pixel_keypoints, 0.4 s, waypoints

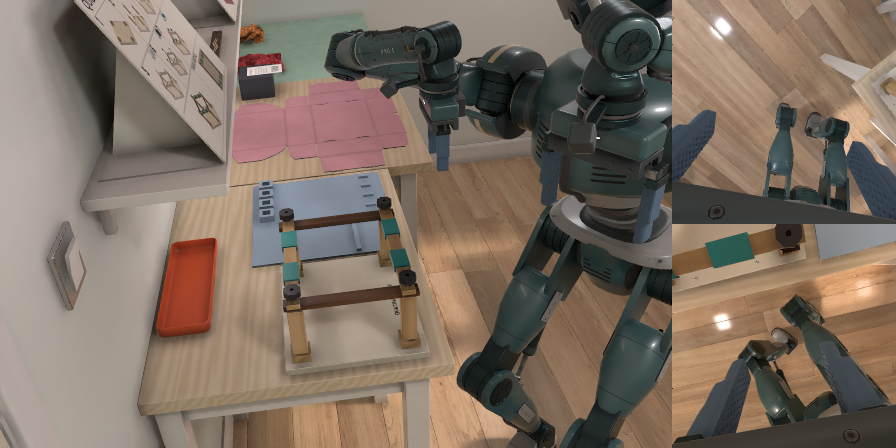R 186 -125 1224, 9 83 54, -9 -54 84, 60. L 302 -14 787, 8 83 55, -65 -37 66, 110. Base. Camera 840, -8 -83 -55

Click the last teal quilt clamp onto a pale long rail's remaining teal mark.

done
